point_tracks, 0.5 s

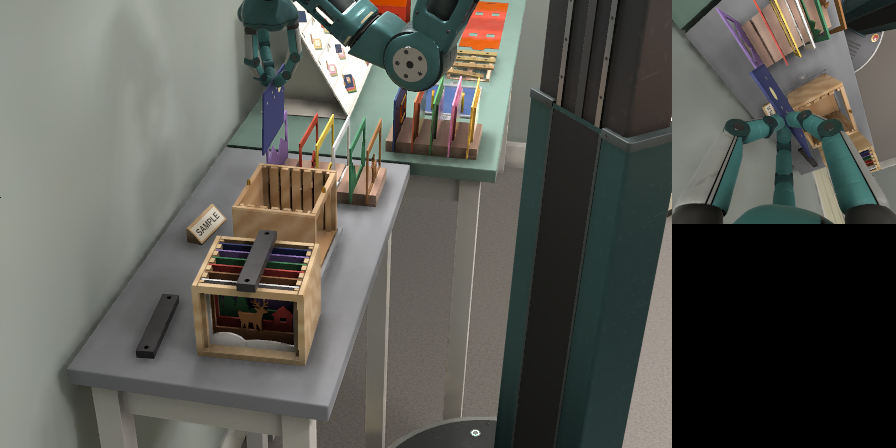R -106 -241 1626, 2 86 51, 30 48 -82, 0, tips 0 -7 151, 9 5 153, -6 3 152. Base. Camera 1673, 0 -86 -51
0: (266.8, 5.5, 1.565)
1: (269.0, 74.3, 1.635)
2: (272.0, 78.7, 1.618)
3: (0.000, -0.007, 0.151)
4: (0.009, 0.005, 0.153)
5: (-0.006, 0.003, 0.152)
base: (0.000, 0.000, 0.000)

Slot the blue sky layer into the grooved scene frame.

0: (243.7, 34.4, 1.468)
1: (249.5, 106.1, 1.538)
2: (253.1, 111.9, 1.518)
3: (0.000, 0.005, 0.144)
4: (-0.011, -0.007, 0.139)
5: (0.012, -0.006, 0.139)
